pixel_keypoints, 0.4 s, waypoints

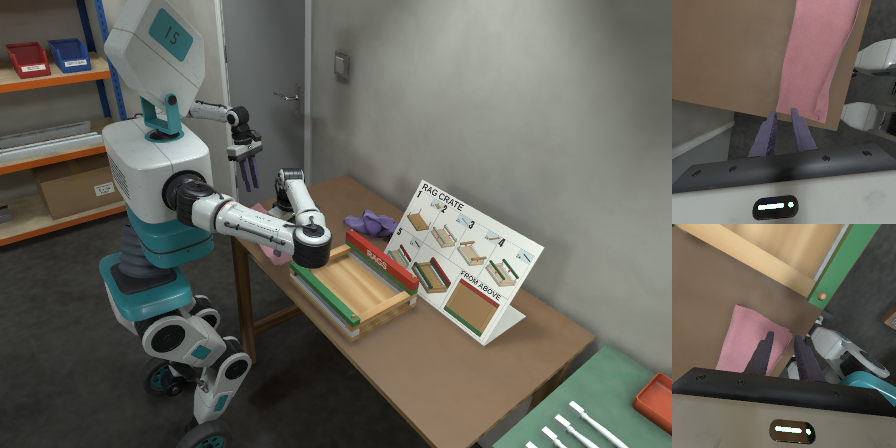R -166 76 1451, -16 78 61, -57 43 -70, 38. L -303 -136 1708, 13 89 43, -55 42 -72, 26. Base. Camera 941, 4 -83 -56

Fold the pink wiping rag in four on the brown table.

R454486508454523510447541500 L435376527441426527446416534 B500500500
